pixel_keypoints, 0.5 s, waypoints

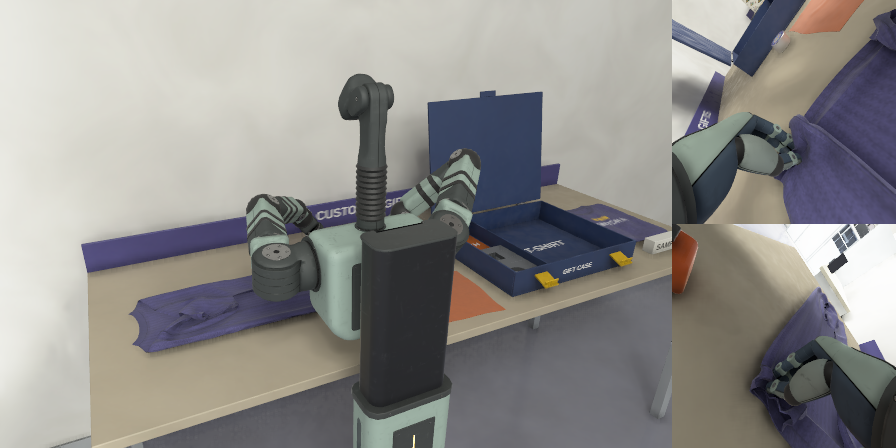R 68 205 1531, -1 92 39, -91 15 -37, 2, tips 11 26 105, 17 40 105, 2 40 105, -10 39 103. L -15 127 1712, 1 92 39, -91 17 -38, 2, tips 14 -30 105, 21 -45 105, 5 -44 105, -11 -41 103. Base. Camera 813, -1 -92 -40

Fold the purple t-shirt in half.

R519526481521580480516581482t505533486i498482490m503489494r500499500 L491487483490538484493537482t503469484i495516492m499509495r501501500 B501500500
